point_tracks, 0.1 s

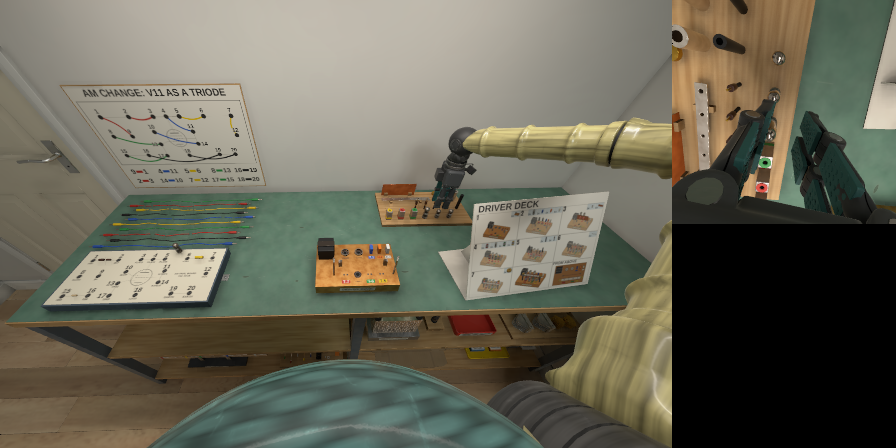R 397 -88 886, 0 72 70, -12 69 -71, 30. Base. Camera 681, 0 -71 -71
0: (450.8, 172.1, 0.802)
1: (438.6, 195.6, 0.904)
2: (441.2, 203.8, 0.868)
base: (0.000, 0.000, 0.000)

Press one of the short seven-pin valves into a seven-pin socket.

0: (451.8, 174.7, 0.825)
1: (439.1, 197.3, 0.926)
2: (443.2, 205.5, 0.890)
